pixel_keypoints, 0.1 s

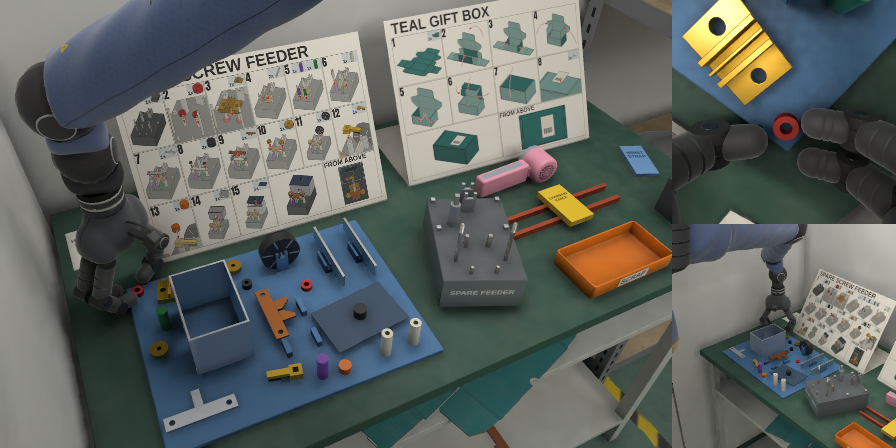R -315 102 940, 0 73 68, -50 59 -63, 21, tips 0 -23 158, 15 21 160, -15 21 160. Base. Camera 734, 0 -73 -69

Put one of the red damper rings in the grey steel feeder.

R280514501307585499291608502t500500500i500500500m500500500 B500500500
